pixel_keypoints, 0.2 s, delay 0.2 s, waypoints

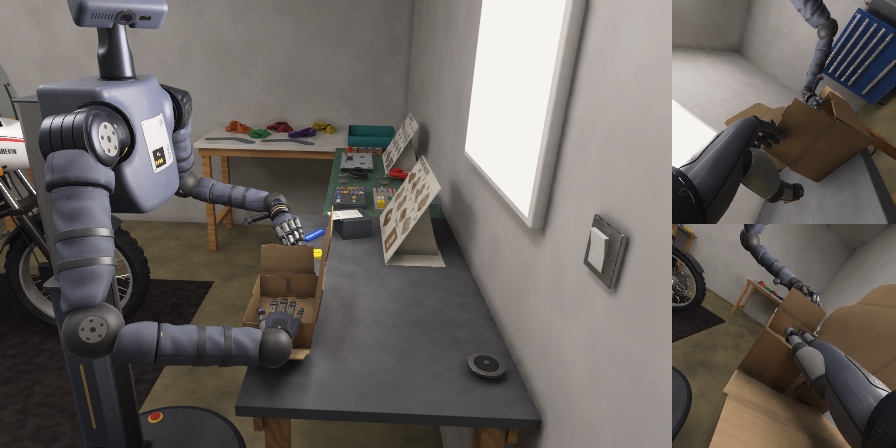R -143 280 1126, -7 65 76, 5 -76 65, 29, tips 53 104 74, 27 144 97, 4 154 102, -18 145 98, -40 121 88. L -126 81 1351, 40 87 -28, 0 31 95, 71, tips 15 -4 124, 21 -89 125, 4 -90 125, -12 -90 122, -27 -93 108. Base. Camera 1487, 2 -93 -37

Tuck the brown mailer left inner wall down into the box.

R438641502437695499440663503t505498501i500500500m500499501r500499501l499502495 L442502463459566466456553458t500499500i500499501m500501500r500500500l500501501 B500500499
